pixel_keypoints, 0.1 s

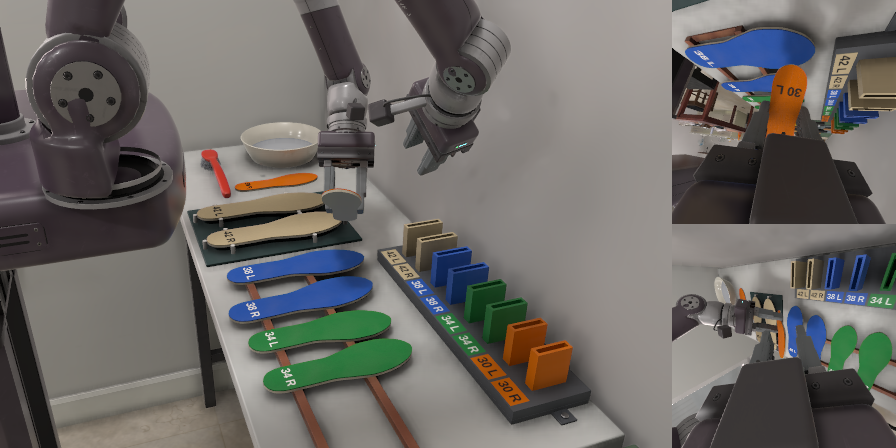R 119 -99 923, -13 36 92, 41 87 -28, 34. L 15 -32 1104, -3 97 -23, 100 2 -5, 41. Base. Camera 598, 0 -89 -46

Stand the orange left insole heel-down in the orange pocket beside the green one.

R608325500 L511366496534465496501468489
